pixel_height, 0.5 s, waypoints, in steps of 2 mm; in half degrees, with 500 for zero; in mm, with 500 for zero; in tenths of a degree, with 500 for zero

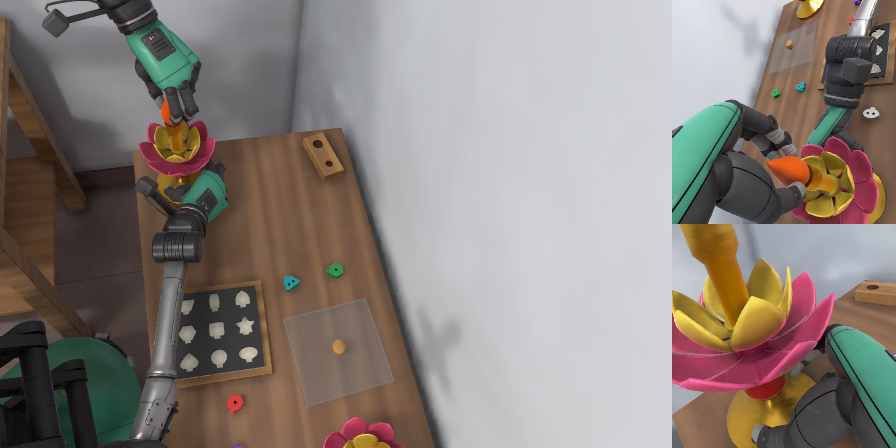R -166 909 570, -46 66 60, 73 -11 68, 57, tips 19 10 125, 24 81 125, 8 83 125, -10 41 61, -22 40 56. L -175 720 580, 0 100 1, -76 0 65, 22, tips 16 -28 124, 24 -66 125, 5 -65 126, -10 -43 56, -22 -42 51. Base. Camera 1741, 11 87 47, 99 -13 0

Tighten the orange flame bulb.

R187180412499500500484t497507499i500498500m499497500r500501497l501501498 L170108510499584500485t497490497i499507498m500506498r500500500l500500500 B500500500
